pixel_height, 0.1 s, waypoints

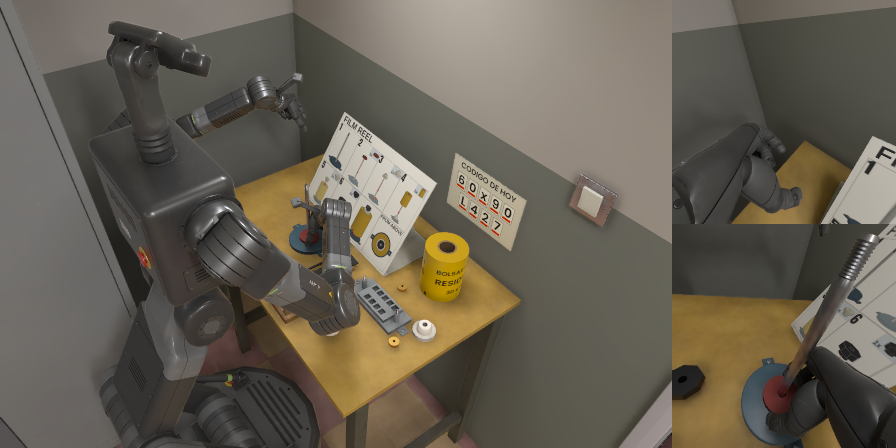R -80 1069 1128, -37 93 2, 7 1 100, 37, tips 15 11 125, 15 81 125, 6 45 62, -10 43 56, -22 42 51. L -102 870 1424, 50 87 4, 8 0 -100, 36, tips 15 -12 125, 16 -83 125, 6 -44 74, -10 -40 66, -22 -39 60. Base. Camera 1097, 0 67 74, 100 0 0

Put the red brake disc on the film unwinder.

R318230054500500500507t500495500i500506500m500499504r500499503l501499502 L303120227500500500500t500500500i500500500m500500500r500500500l500500500 B499500500
